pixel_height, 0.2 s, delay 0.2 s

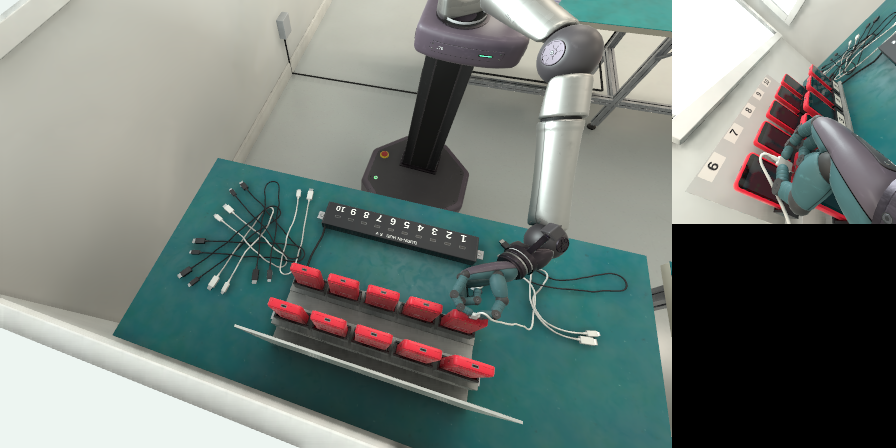R 220 598 101, -34 1 -94, -94 7 34, 2, tips 17 34 107, 18 56 109, 7 45 63, -10 43 56, -22 42 51. Base. Camera 754, -5 89 45, 100 6 0

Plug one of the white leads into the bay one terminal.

R473318159500500500498t503520488i504480486m500499500r500500500l500500500
